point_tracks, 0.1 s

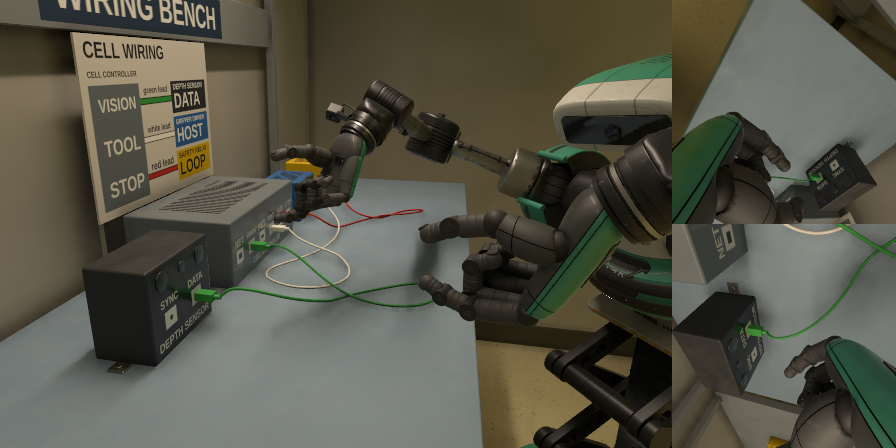R -78 -52 714, -78 20 -60, 1 95 31, 51, tips 15 2 124, 15 92 125, 6 44 74, -10 40 66, -22 39 60. L 82 30 417, -86 -11 50, -5 -95 -30, 15, tips 15 -25 124, 15 -69 126, 7 -43 74, -10 -40 66, -22 -39 60. Base. Camera 370, 0 -95 -30
0: (344.5, 174.1, 0.786)
1: (278.6, 161.5, 0.703)
2: (280.7, 210.4, 0.725)
3: (0.015, 0.002, 0.124)
4: (0.015, 0.092, 0.125)
5: (0.006, 0.044, 0.074)
6: (-0.010, 0.040, 0.066)
7: (-0.022, 0.039, 0.060)
10: (596.9, 284.5, 0.357)
11: (434.8, 238.9, 0.412)
12: (434.5, 278.8, 0.423)
13: (0.015, -0.025, 0.124)
14: (0.015, -0.069, 0.126)
15: (0.007, -0.043, 0.074)
16: (-0.010, -0.040, 0.066)
17: (-0.022, -0.039, 0.060)
base: (0.000, 0.000, 0.000)

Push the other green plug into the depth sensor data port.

0: (346.0, 167.3, 0.781)
1: (279.8, 153.8, 0.698)
2: (281.9, 203.3, 0.720)
7: (-0.021, 0.039, 0.060)
10: (595.9, 284.8, 0.357)
11: (434.0, 239.2, 0.412)
12: (433.7, 279.4, 0.423)
15: (0.006, -0.043, 0.074)
